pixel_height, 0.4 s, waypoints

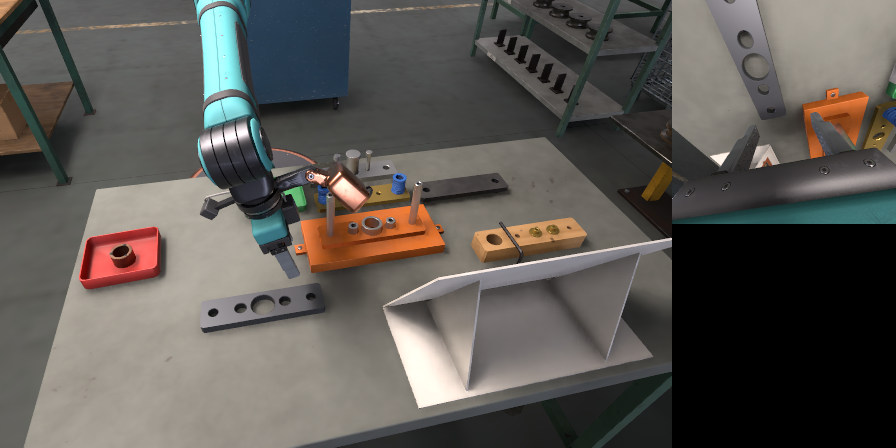R -74 559 514, 26 96 6, -21 0 98, 72. Camera 668, 1 69 73, 100 -1 0

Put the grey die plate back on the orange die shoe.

R264293044500500501500
